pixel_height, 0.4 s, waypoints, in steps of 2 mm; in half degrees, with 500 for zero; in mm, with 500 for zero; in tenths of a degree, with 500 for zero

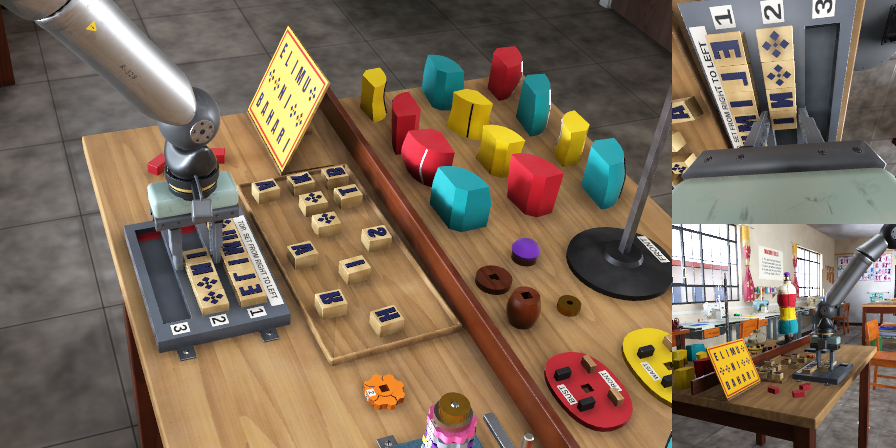R -151 828 965, 0 100 0, -94 0 -34, 41. Base. Camera 1643, 3 62 78, 100 -5 0

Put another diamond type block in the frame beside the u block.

R200237422 B500500500
